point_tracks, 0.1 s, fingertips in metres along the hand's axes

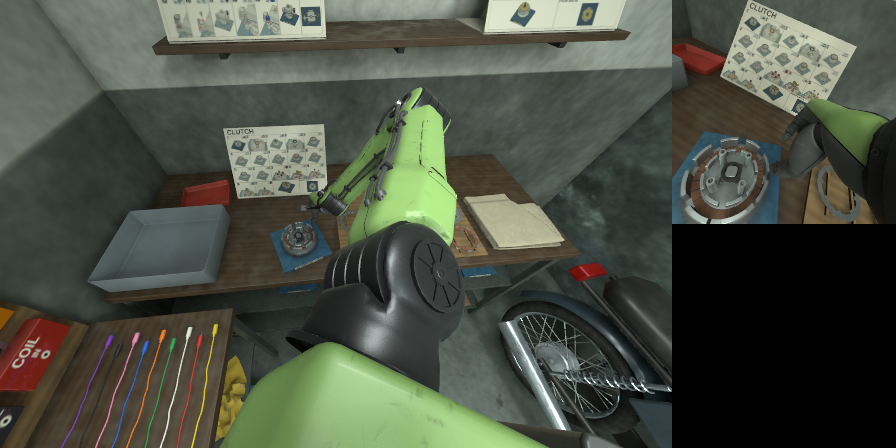R -88 -31 826, -26 60 76, -19 -80 57, 26, tips 15 19 126, 15 77 127, 7 44 74, -10 41 66. Base. Head -66 52. Camera 757, 0 -61 -79
0: (317.5, 191.7, 0.735)
1: (311.9, 219.6, 0.813)
2: (310.3, 209.9, 0.839)
3 thumb: (0.015, 0.019, 0.126)
4 index: (0.015, 0.077, 0.127)
5 middle: (0.007, 0.044, 0.074)
6 ring: (-0.010, 0.041, 0.066)
base: (0.000, 0.000, 0.000)
head: (-1.153, 0.909)

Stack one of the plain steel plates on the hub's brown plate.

0: (317.5, 191.7, 0.735)
1: (312.7, 224.1, 0.801)
2: (309.6, 205.8, 0.850)
3 thumb: (0.015, -0.011, 0.123)
4 index: (0.015, 0.105, 0.124)
5 middle: (0.006, 0.044, 0.074)
6 ring: (-0.010, 0.040, 0.065)
